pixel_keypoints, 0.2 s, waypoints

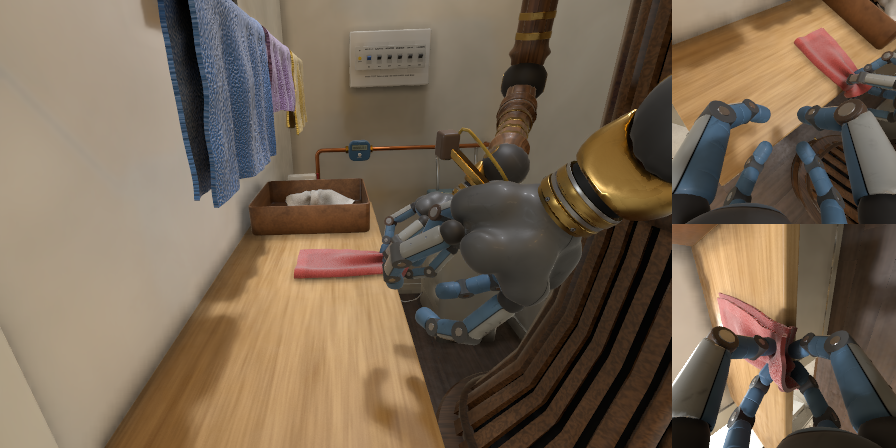R 120 79 709, -69 66 28, 50 72 -48, 27, tips 0 -26 174, 20 1 172, 1 21 172, -21 -1 173. L 110 75 422, -47 49 74, -1 -84 55, 55, tips 0 38 179, 38 0 179, 0 -38 179, -38 0 179. Base. Camera 1202, -3 -93 -36

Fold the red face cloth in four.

R601496498552545493561561505t500504500i496499499m499497500r505501498 L665523501582550498591629504t500499500i500500500m500500500r500500500 B500500500
